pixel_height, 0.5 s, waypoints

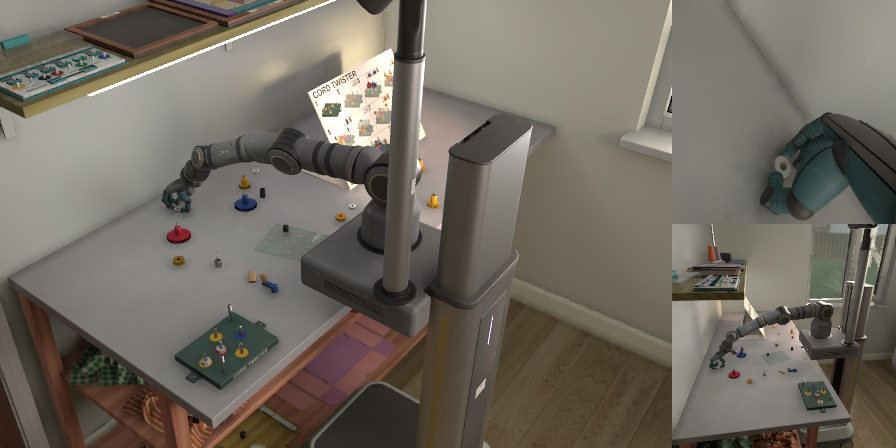R -438 1112 1682, 0 100 0, -92 0 39, 9, tips 15 23 91, 15 52 92, 5 37 63. Base. Camera 1110, 0 57 82, 100 0 0

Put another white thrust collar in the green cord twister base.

R176202031499494501497t500502499i500498499m500500497
